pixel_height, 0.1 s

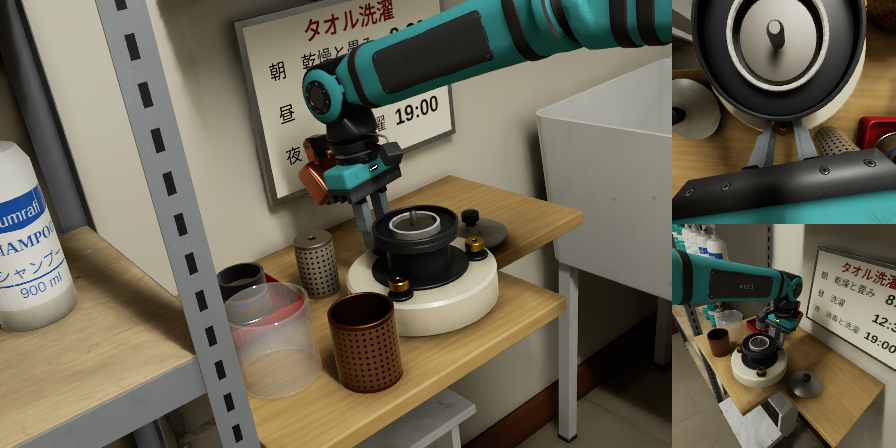R -7 444 950, 10 99 -9, -68 0 -74, 24. Camera 518, -6 40 91, 99 16 0

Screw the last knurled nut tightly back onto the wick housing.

R380234074500570500492
